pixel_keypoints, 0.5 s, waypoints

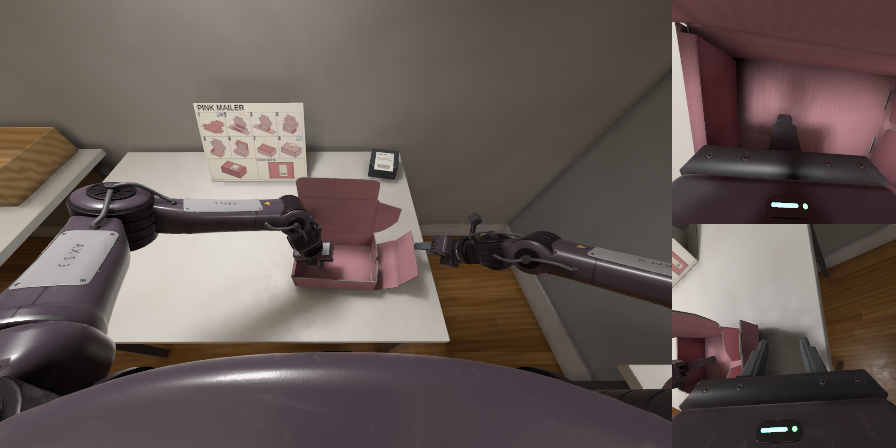R 274 76 693, -40 7 91, 88 31 36, 45. L -51 127 739, 14 46 88, 99 -4 -14, 0. Base. Head 0 54. Camera 690, 0 -58 -81

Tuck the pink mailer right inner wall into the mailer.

R608540524568534521584541520 L475539516488559513480559515 B500500500
